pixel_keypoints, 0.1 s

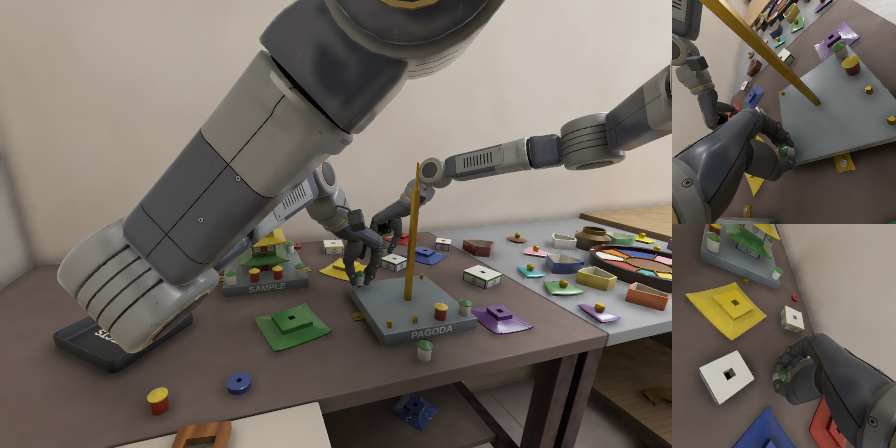R 132 66 870, -1 96 29, -95 -10 31, 10, tips 15 33 124, 25 56 125, 7 61 125, -10 43 56, -22 42 51. L 48 108 647, -7 92 38, -86 14 -49, 10, tips 16 -33 124, 24 -57 126, 6 -60 125, -10 -43 56, -22 -41 51. Camera 334, 1 -96 -29

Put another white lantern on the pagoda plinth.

R550471500551536502544534498t503520493i497490496m499490495r500500500l500500500 L529500502519583506527581498t501486496i498507498m500507497r500500500l500500500
